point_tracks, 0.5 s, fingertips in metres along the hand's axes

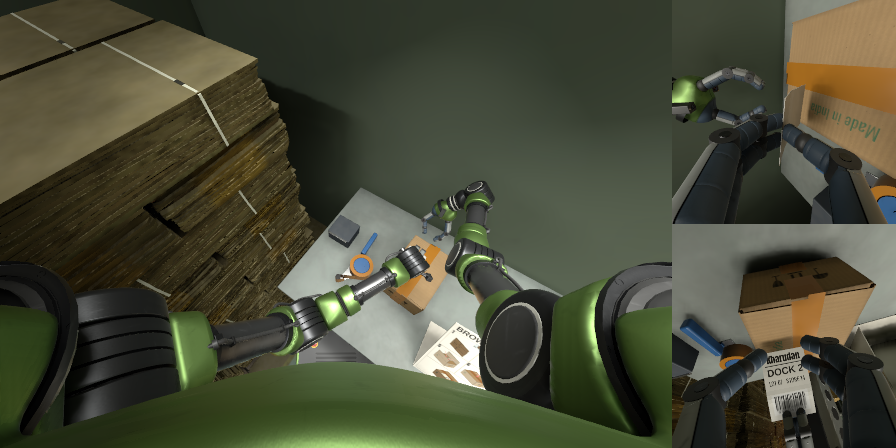R 399 42 938, -23 81 54, 74 51 -44, 35, tips 0 -26 145, 12 25 147, -12 25 147. L 309 114 859, 53 -23 81, -39 79 48, 0, tips 0 6 144, 12 -7 146, -12 -6 146. Base. Head 0 60. Camera 1038, 0 -50 -87
0: (444.5, 208.8, 0.874)
1: (424.2, 229.6, 0.950)
2: (436.3, 236.5, 0.926)
3 thumb: (0.000, -0.026, 0.145)
4 index: (0.012, 0.025, 0.147)
5 middle: (-0.012, 0.025, 0.147)
10: (407.2, 264.8, 0.762)
11: (414.2, 254.6, 0.864)
12: (417.1, 250.8, 0.854)
13 thumb: (0.000, 0.006, 0.144)
14 index: (0.012, -0.007, 0.146)
15 middle: (-0.012, -0.006, 0.146)
base: (0.000, 0.000, 0.000)
head: (0.002, 1.046)

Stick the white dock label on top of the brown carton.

0: (441.3, 212.9, 0.873)
1: (421.2, 233.4, 0.949)
2: (433.4, 240.4, 0.925)
3 thumb: (0.000, -0.027, 0.146)
4 index: (0.012, 0.026, 0.147)
5 middle: (-0.012, 0.026, 0.147)
10: (403.5, 269.3, 0.789)
11: (410.7, 258.9, 0.891)
12: (413.6, 255.3, 0.882)
13 thumb: (0.000, -0.003, 0.140)
14 index: (0.012, 0.006, 0.140)
15 middle: (-0.012, 0.007, 0.139)
